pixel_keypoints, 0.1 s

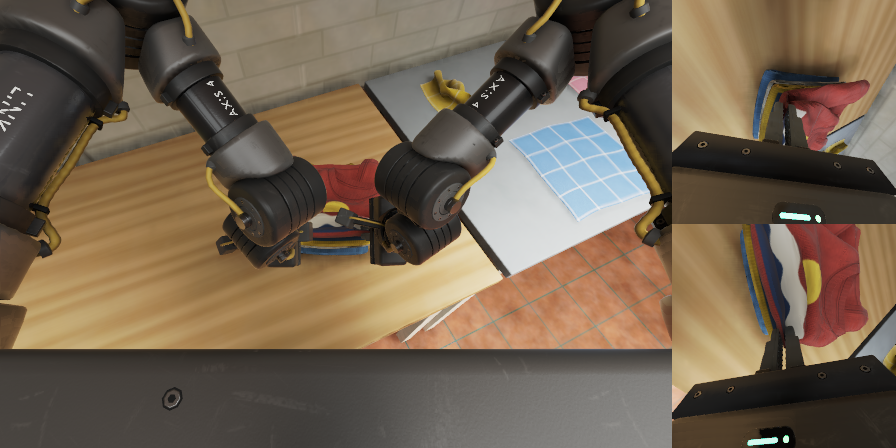R 61 15 616, -25 4 97, -2 -100 3, 6. L -76 16 613, 9 3 100, -1 -100 3, 5. Base. Head 0 60. Camera 639, 0 -50 -87

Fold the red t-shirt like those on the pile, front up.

R556509504530518503530503503 L443511503460504502460518503 B500500500 E499500
